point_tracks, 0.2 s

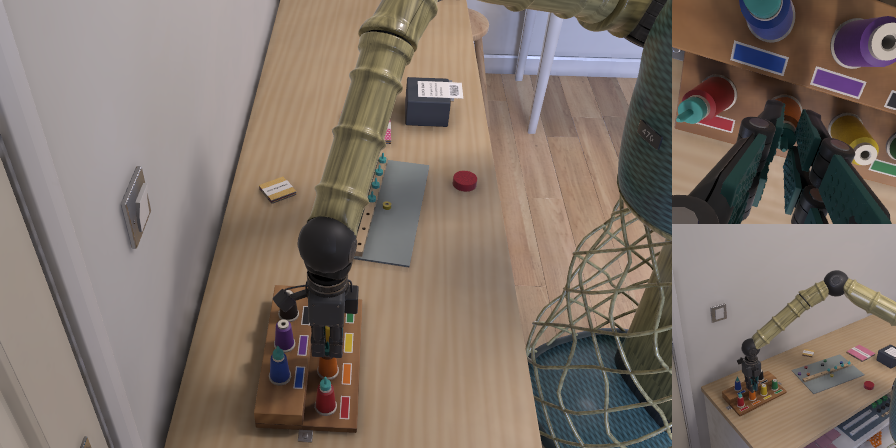R -14 202 1252, -1 75 67, 6 -66 75, 12. Base. Camera 1080, 0 -75 -67
0: (326.5, 293.7, 1.172)
1: (326.0, 349.7, 1.239)
2: (327.2, 334.7, 1.264)
base: (0.000, 0.000, 0.000)

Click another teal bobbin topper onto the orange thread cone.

0: (326.4, 295.5, 1.175)
1: (325.6, 354.6, 1.237)
2: (327.4, 333.1, 1.272)
